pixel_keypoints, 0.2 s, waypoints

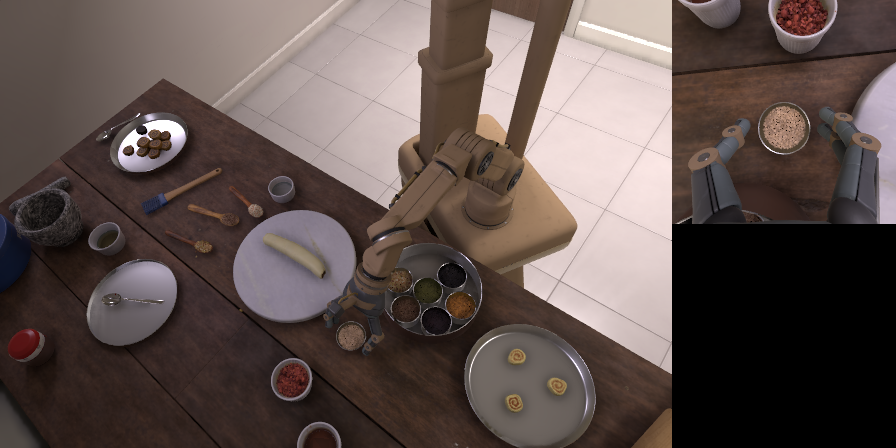R 25 203 865, -26 81 52, -72 -52 45, 70, tips 0 -42 122, 10 42 123, -10 42 123. Camera 874, -13 -54 -83

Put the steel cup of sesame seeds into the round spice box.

R533595511527684516500649504t500513500i500488500m500488500
